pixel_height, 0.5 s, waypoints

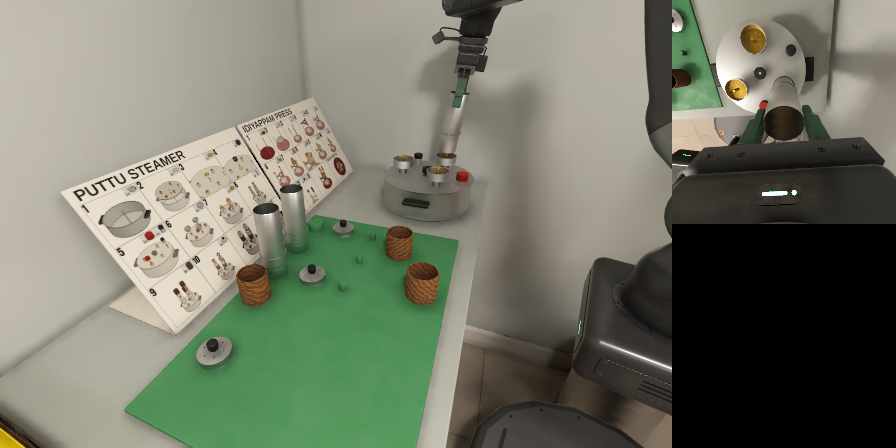R 326 179 947, -9 99 4, 40 0 92, 52. Base. Camera 468, -2 50 86, 100 4 0

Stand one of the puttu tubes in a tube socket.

R458106272500500499490 B500500500
